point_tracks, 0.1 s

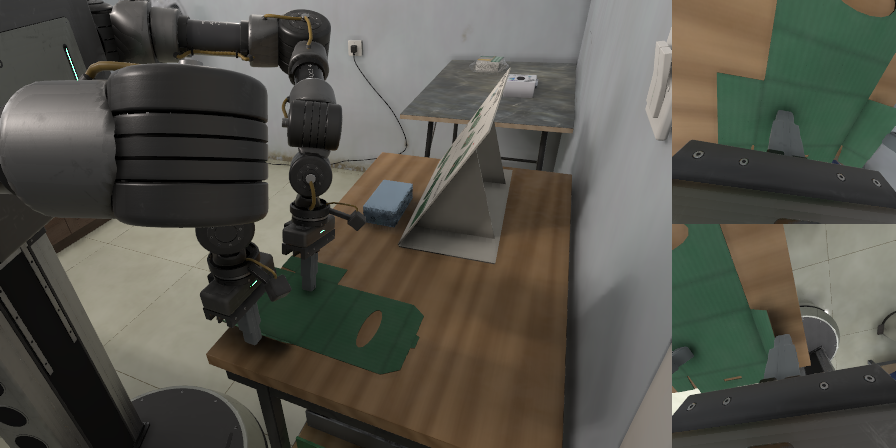R -128 169 670, 7 85 53, -44 50 -74, 0. L -50 109 808, -3 94 34, -44 29 -85, 0. Camera 536, -7 -84 -54
0: (236.5, 271.4, 0.607)
1: (255.1, 328.8, 0.677)
2: (247.4, 337.8, 0.662)
10: (309.0, 220.6, 0.767)
11: (305.3, 284.1, 0.799)
12: (310.7, 279.8, 0.816)

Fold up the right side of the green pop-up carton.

0: (239.0, 265.9, 0.608)
1: (261.1, 317.9, 0.687)
2: (253.9, 327.5, 0.673)
10: (309.0, 222.8, 0.769)
11: (305.1, 286.1, 0.801)
12: (310.6, 281.6, 0.818)
